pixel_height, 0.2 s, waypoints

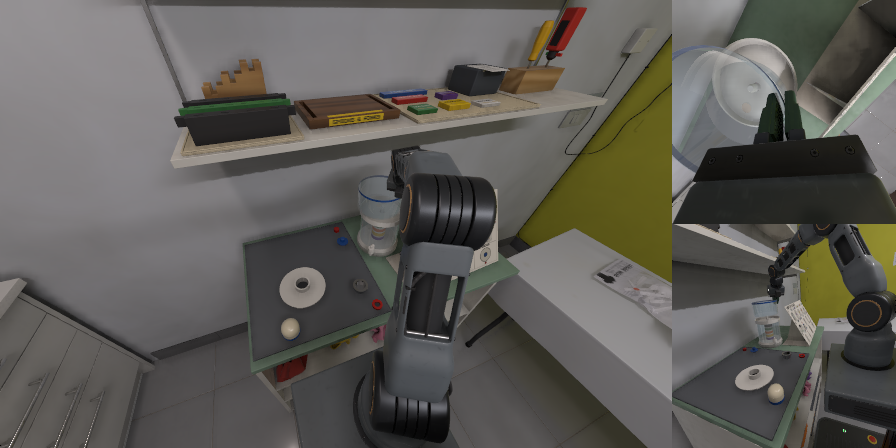R 229 445 632, 23 87 44, 90 -2 -43, 7. Base. Camera 745, 0 68 73, 100 0 0

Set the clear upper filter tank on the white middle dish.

R406192295501501500493 B500500500
